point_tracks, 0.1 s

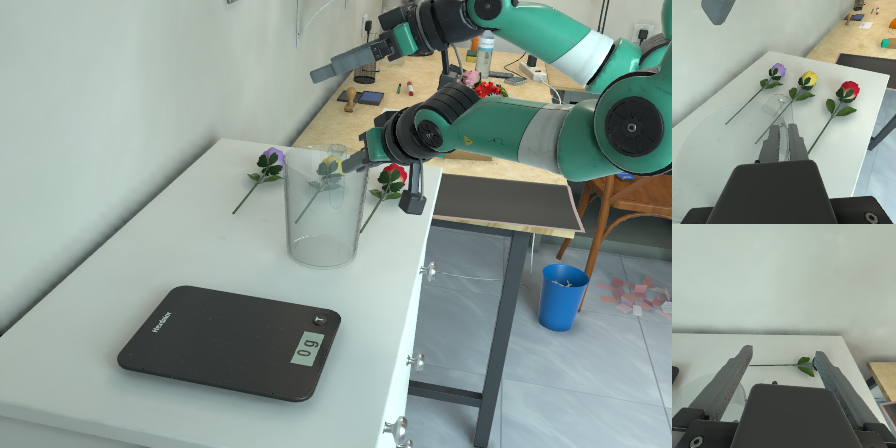R -8 -226 1015, -86 25 44, 32 -41 85, 80. L 28 -83 996, -40 14 90, 90 -8 42, 10. Camera 500, 5 -89 -45
0: (404.4, 36.2, 0.962)
1: (317.7, 74.7, 0.972)
2: (340.0, 59.2, 1.057)
10: (395.1, 143.8, 0.888)
11: (363.9, 163.8, 1.003)
12: (344.8, 164.8, 0.990)

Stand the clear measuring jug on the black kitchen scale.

0: (404.4, 36.3, 0.962)
1: (317.6, 74.8, 0.972)
2: (339.9, 59.3, 1.057)
10: (395.1, 144.0, 0.888)
11: (360.7, 164.1, 1.001)
12: (348.1, 164.8, 0.992)
